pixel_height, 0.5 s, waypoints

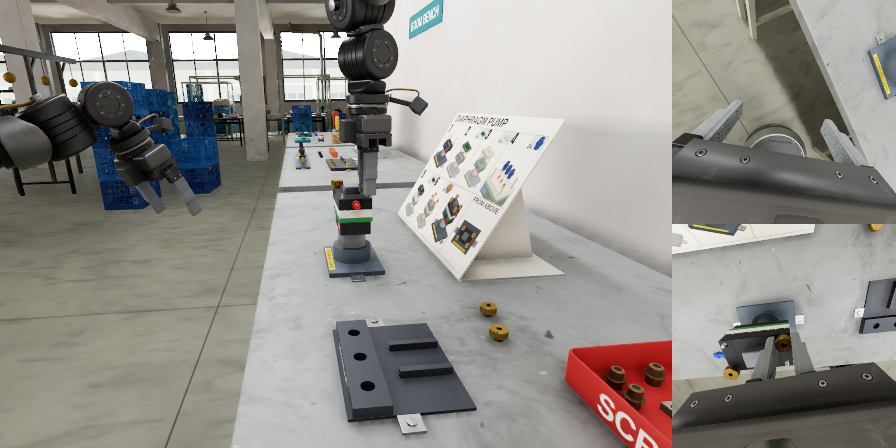R 51 142 674, 0 100 0, 21 0 -98, 21. L -310 187 734, 32 91 27, 81 -11 -58, 110. Base. Camera 298, -1 29 96, 100 2 0

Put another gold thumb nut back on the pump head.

R366186156500641500479 L174206111 B500500500
